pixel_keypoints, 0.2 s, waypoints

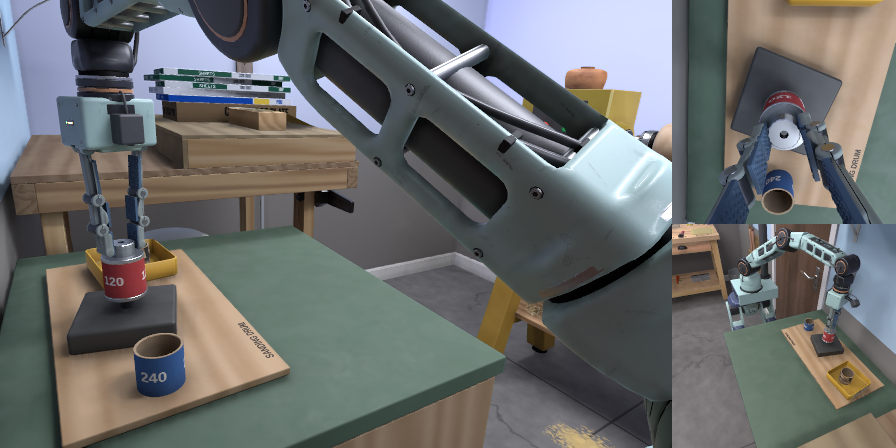R -295 16 592, -4 96 28, 56 -21 81, 31. Base. Camera 347, 5 -96 -28

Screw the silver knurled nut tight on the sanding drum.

R274384496267521503300510493 B500500500
